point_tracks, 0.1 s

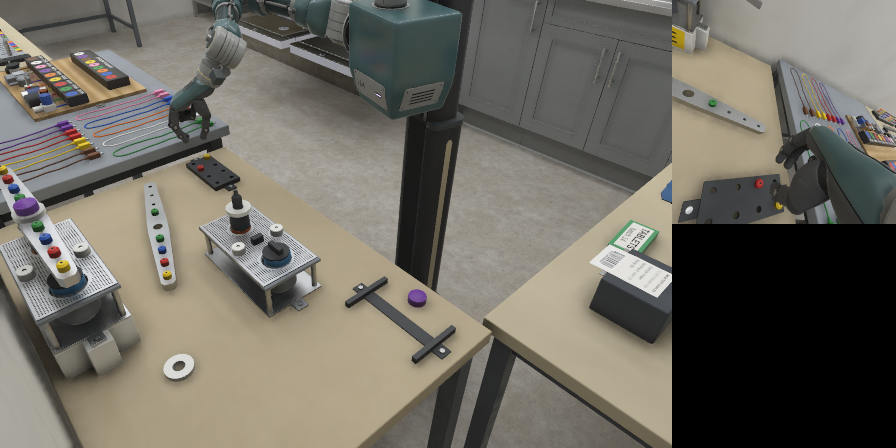R -339 -212 1189, 2 79 61, -99 10 -10, 25, tips 15 27 124, 24 67 125, 6 67 125, -10 40 66, -22 39 60. Base. Camera 1458, -1 -80 -60
0: (182.7, 86.0, 1.116)
1: (202.6, 133.4, 1.192)
2: (183.5, 135.0, 1.187)
3: (0.015, 0.027, 0.124)
4: (0.024, 0.067, 0.125)
5: (0.006, 0.067, 0.125)
6: (-0.010, 0.040, 0.066)
7: (-0.022, 0.039, 0.060)
base: (0.000, 0.000, 0.000)

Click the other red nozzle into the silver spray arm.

0: (184.4, 94.1, 1.130)
1: (203.7, 141.1, 1.203)
2: (185.4, 141.3, 1.204)
3: (0.015, 0.028, 0.124)
7: (-0.021, 0.039, 0.059)
